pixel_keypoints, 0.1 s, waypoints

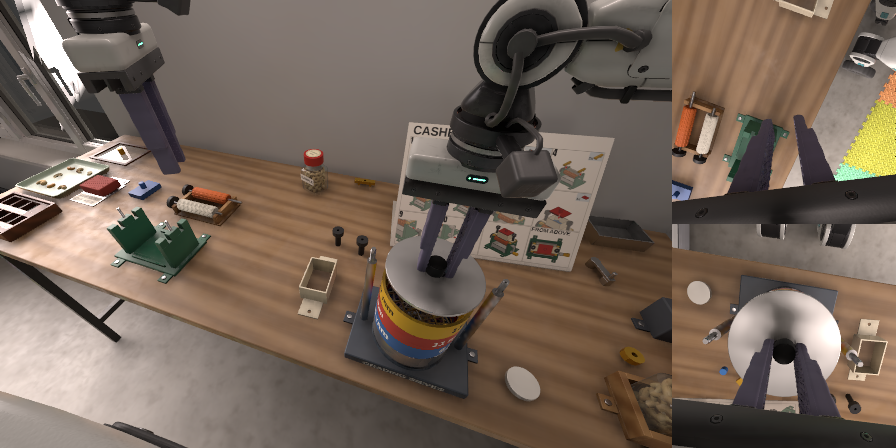R 139 54 367, 0 73 68, -95 -21 23, 25. L -257 -100 418, 0 73 68, 20 67 -72, 25. Base. Head 17 43. Camera 515, 0 -73 -68

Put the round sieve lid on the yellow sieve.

R619482564601579559587573543 L296275497333414497340393498 B500500500
